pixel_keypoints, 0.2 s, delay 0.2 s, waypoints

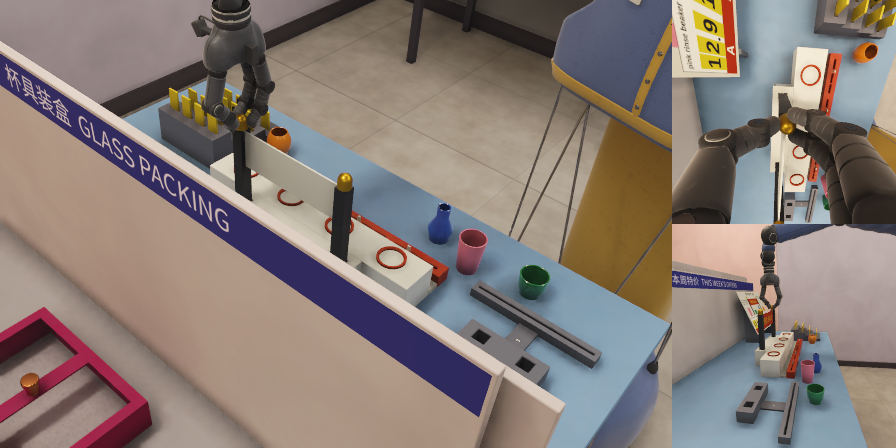R -166 -184 1239, -3 73 68, 66 -50 56, 7, tips 0 -15 175, 15 13 177, -15 16 178. Base. Camera 942, 6 -75 -65

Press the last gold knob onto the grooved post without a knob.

R399259510399354510407347507t500520490i500485494m500482493 B500501500
